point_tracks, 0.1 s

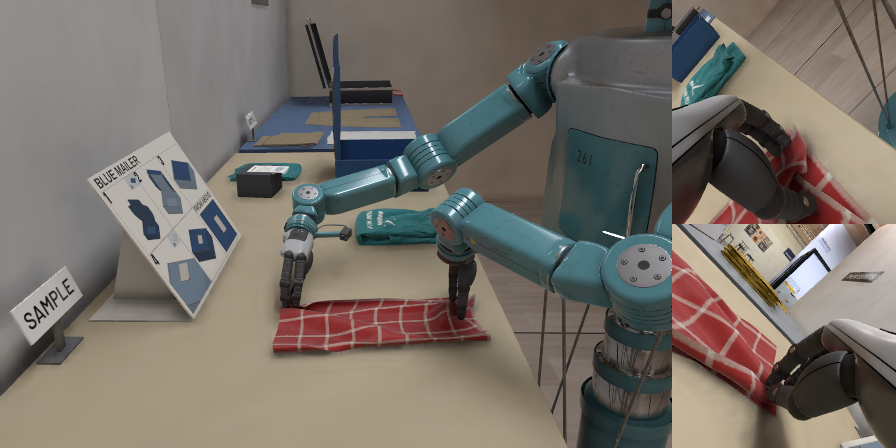R -80 138 1041, -13 98 -13, -13 -15 -98, 0, tips 17 45 122, 24 53 124, 5 49 125. L 223 143 1029, 2 95 30, -15 30 -94, 55, tips 15 -12 125, 21 -82 125, 4 -82 125. Base. Camera 503, -2 -94 -34
0: (300.4, 234.1, 1.057)
1: (292.5, 299.1, 1.051)
2: (290.2, 298.8, 1.031)
3: (0.017, 0.045, 0.122)
4: (0.024, 0.053, 0.124)
5: (0.005, 0.049, 0.125)
10: (461.9, 239.3, 0.993)
11: (460.2, 311.6, 0.994)
12: (457.8, 293.5, 1.065)
13: (0.015, -0.012, 0.125)
14: (0.021, -0.082, 0.125)
15: (0.004, -0.082, 0.125)
base: (0.000, 0.000, 0.000)

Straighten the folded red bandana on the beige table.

0: (300.4, 234.1, 1.057)
1: (292.4, 299.1, 1.051)
2: (290.2, 298.9, 1.031)
3: (0.019, 0.067, 0.110)
4: (0.020, 0.039, 0.117)
5: (0.005, 0.040, 0.120)
10: (462.7, 241.5, 0.990)
11: (460.5, 313.7, 0.995)
12: (458.2, 294.0, 1.066)
13: (0.015, -0.011, 0.125)
14: (0.022, -0.082, 0.125)
15: (0.004, -0.084, 0.126)
